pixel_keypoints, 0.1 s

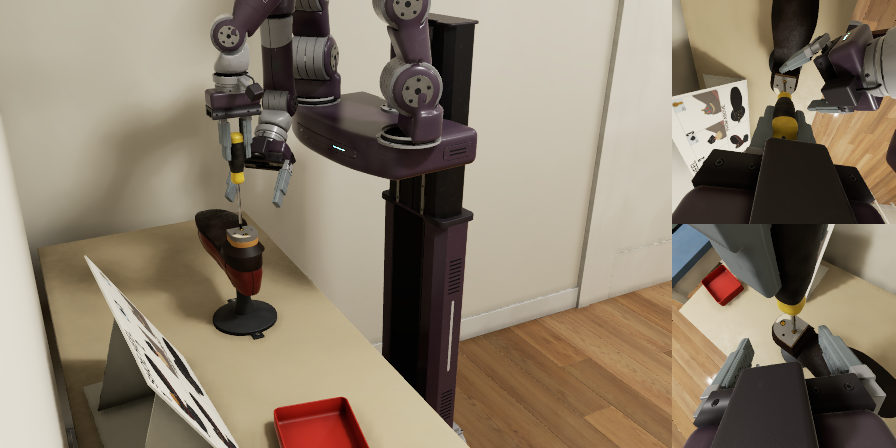R -168 -55 1424, -21 92 -33, -95 -12 29, 94. L -193 -140 1354, 1 92 39, 91 -17 38, 29. Base. Camera 795, -1 -92 -40

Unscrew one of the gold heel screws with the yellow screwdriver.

R432381500443463501392454501 L397300502405390500398393503 B500500500
